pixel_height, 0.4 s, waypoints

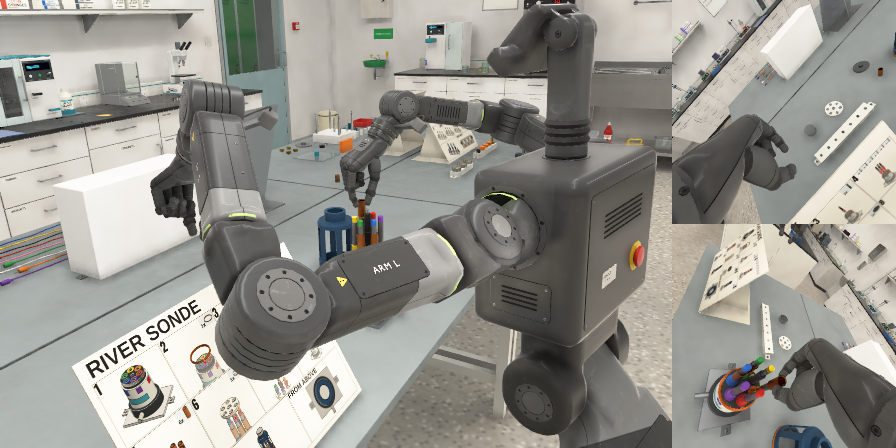R 44 371 1159, -2 100 -1, -88 -2 -48, 4, tips 16 34 125, 15 61 126, 7 45 64, -10 43 57, -22 41 52. L -223 295 795, 0 100 0, 69 0 -72, 9, tips 15 -30 124, 15 -65 125, 6 -43 74, -10 -40 66, -22 -39 60. Base. Camera 626, -1 34 94, 100 3 0

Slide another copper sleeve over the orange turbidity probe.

R361207237491500495496t501508498i501493498m500500500r500500500l500500500 L197229331500500500500t500500500i500500500m500499500r500500500l500500500 B500500500
